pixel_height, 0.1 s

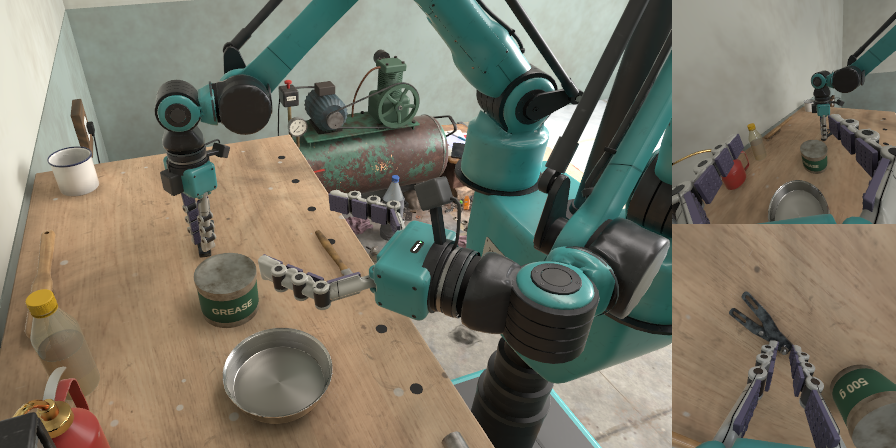R -243 580 753, 0 100 -1, 73 0 -68, 19. L -37 328 438, -85 7 53, 53 -5 85, 116. Camera 619, 0 59 81, 100 -1 0

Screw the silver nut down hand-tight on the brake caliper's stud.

R201236038500430501500 L298229291500500500500
